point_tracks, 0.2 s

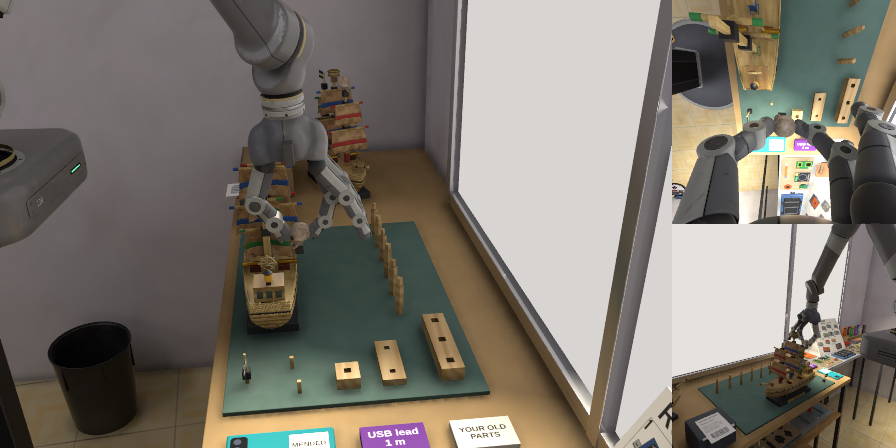R -56 3 988, 9 90 44, 99 -12 4, 22, tips 0 -24 176, 30 96 176, 0 21 178, -30 95 176. Base. Camera 668, -3 -90 -43
0: (287.9, 149.9, 0.936)
1: (283.8, 226.9, 0.988)
2: (311.3, 223.6, 0.989)
3: (0.000, -0.024, 0.176)
4: (0.030, 0.096, 0.176)
5: (0.000, 0.021, 0.178)
6: (-0.030, 0.095, 0.176)
base: (0.000, 0.000, 0.000)

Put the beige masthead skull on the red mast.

0: (290.3, 118.6, 0.957)
1: (290.4, 195.1, 1.009)
2: (308.1, 193.1, 1.010)
3: (0.000, -0.010, 0.171)
4: (0.030, 0.095, 0.177)
5: (0.000, 0.000, 0.170)
